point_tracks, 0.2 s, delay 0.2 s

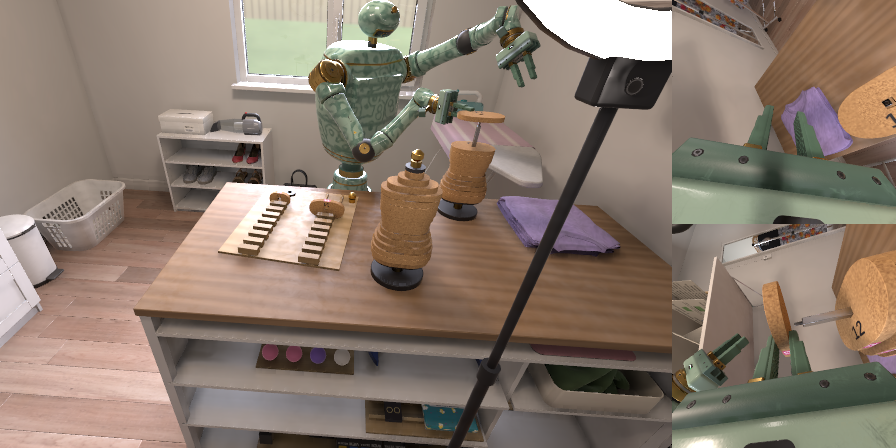R 450 -375 1168, 58 45 -68, -4 85 53, 15. L 571 -434 1033, 20 96 -20, -44 27 86, 29. Base. Camera 1443, 5 -84 -53
0: (439.9, 104.5, 1.249)
1: (469.2, 106.9, 1.158)
2: (466.7, 117.4, 1.177)
10: (513.6, 43.7, 1.057)
11: (518.3, 83.0, 1.054)
12: (533.3, 72.8, 1.012)
base: (0.000, 0.000, 0.000)

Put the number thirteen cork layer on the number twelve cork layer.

0: (439.9, 108.2, 1.254)
1: (468.8, 112.0, 1.165)
2: (466.8, 120.3, 1.180)
